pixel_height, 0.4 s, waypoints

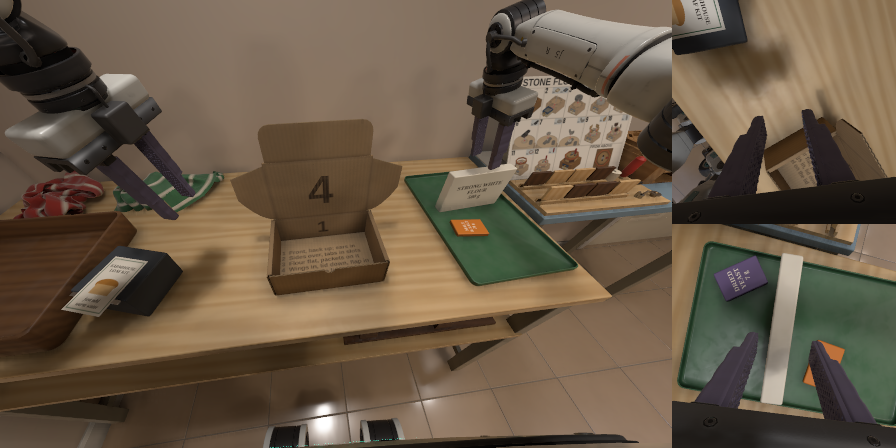R 373 286 510, 30 95 7, 23 0 -97, 56. L -267 243 288, 7 99 15, 20 -16 97, 40. Base. Head -3 46. Camera 459, 0 72 69, 100 0 0

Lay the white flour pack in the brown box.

R479175111500500500500 L175200216 B500500500
